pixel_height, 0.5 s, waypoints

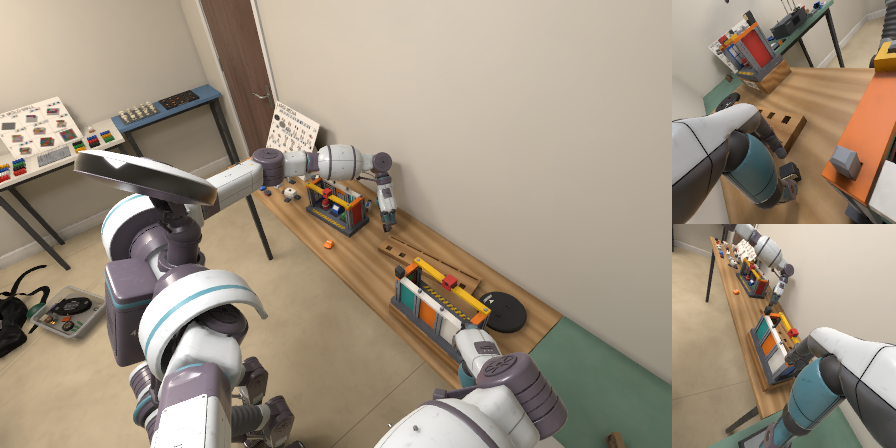R 183 722 295, 0 100 0, 13 0 99, 119, tips 21 -14 152, 30 130 154, 6 130 154. L 103 1021 1066, 2 100 -3, -24 3 97, 21, tips 22 -29 153, 23 -88 155, 8 -54 92. Camera 1065, -7 68 73, 99 11 0

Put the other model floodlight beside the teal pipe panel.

R465375344t500500500i500500500m500500500 L386224032499502500495t500496500i500505500m500500500
